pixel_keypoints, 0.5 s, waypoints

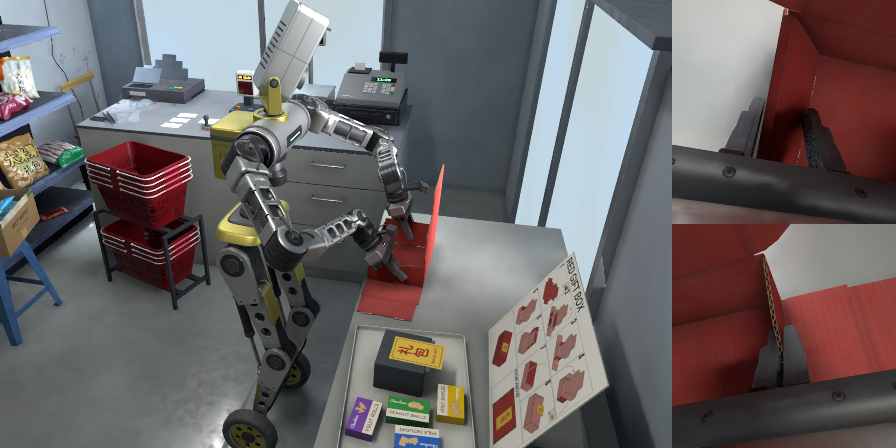R 188 144 1591, 67 72 18, -28 47 -84, 2. L 236 27 1780, 36 85 38, -29 49 -82, 39. Base. Camera 1801, 1 -87 -49

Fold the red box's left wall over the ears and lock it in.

R537530500566574498565577503 L560465506574514517575507500 B500500500
